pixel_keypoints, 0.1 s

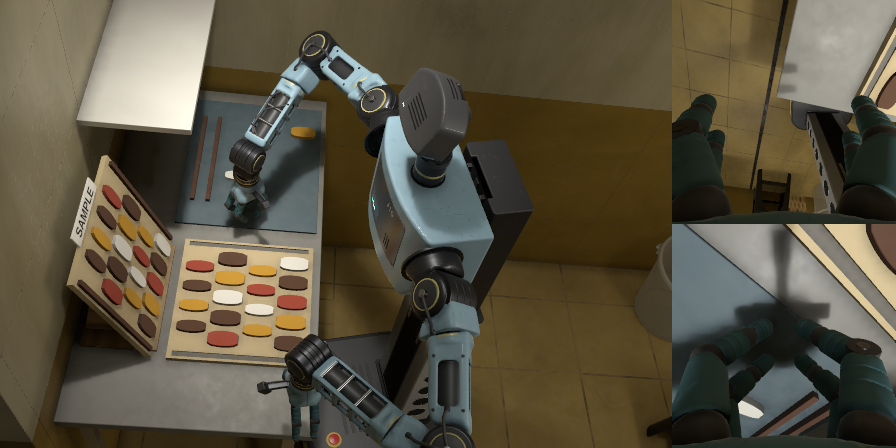R -236 -34 1941, -11 58 81, -77 46 -44, 19, tips 19 -17 131, 19 18 131, -19 18 131, -19 -18 131. L -76 374 1526, -12 58 81, -20 -81 55, 112, tips 19 66 131, 19 -66 131, -19 -66 131, -19 66 131. Base. Camera 1628, 11 -58 -81

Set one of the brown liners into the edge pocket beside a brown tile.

R399420509404459507393464510t500500500i500500500m500500500r500500500 L467731500 B500500500
